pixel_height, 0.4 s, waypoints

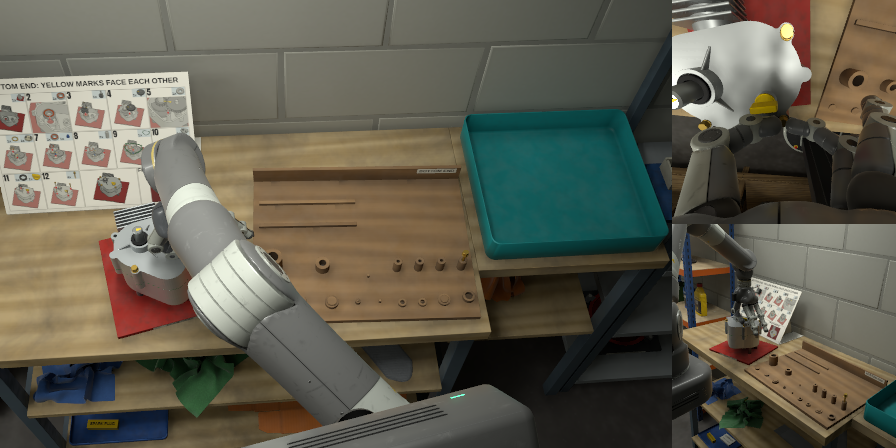R -216 1273 753, 0 100 0, 99 0 16, 4, tips 0 -15 157, 30 106 171, 0 12 160, -30 107 170. Base. Camera 1441, 4 84 54, 100 -4 0

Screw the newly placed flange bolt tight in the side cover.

R192252168500482500502t500498500i500502499m500501500r500502500 B500500500
